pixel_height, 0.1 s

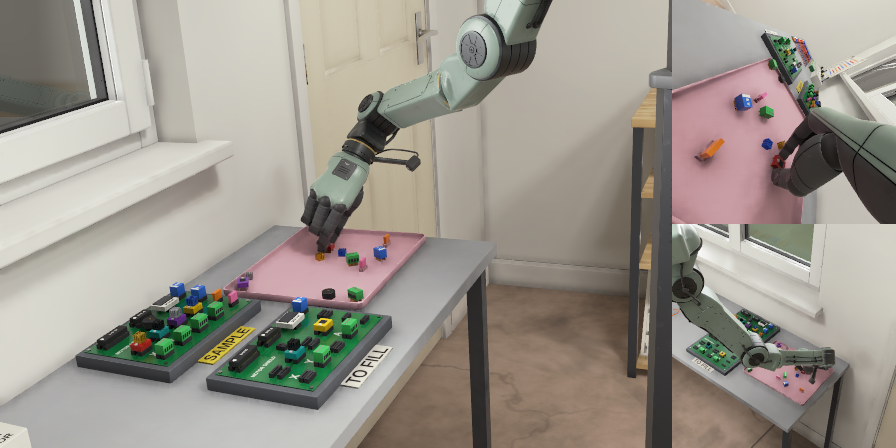R -65 551 1536, -38 92 12, -40 -5 -91, 6, tips 20 39 148, 21 74 150, 8 53 89, -13 48 80. Camera 576, -3 32 95, 100 9 0

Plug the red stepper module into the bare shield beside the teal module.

R325237031500500500494t501514496i502485496m500500496r500500497
